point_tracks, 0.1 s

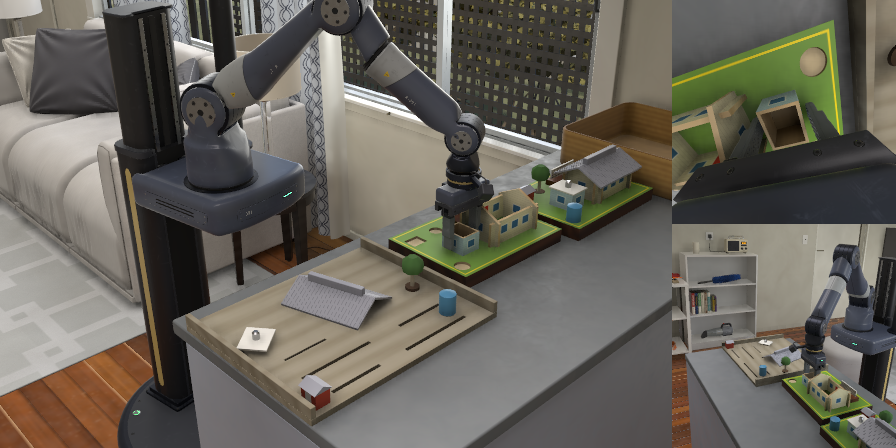R 256 28 1652, 4 90 44, -77 31 -55, 62. Base. Camera 822, -3 -89 -44
0: (462.2, 182.9, 1.599)
1: (473.7, 230.5, 1.675)
2: (446.1, 243.1, 1.630)
base: (0.000, 0.000, 0.000)

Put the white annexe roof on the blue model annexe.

0: (461.8, 181.6, 1.598)
1: (473.4, 229.2, 1.674)
2: (445.8, 241.8, 1.628)
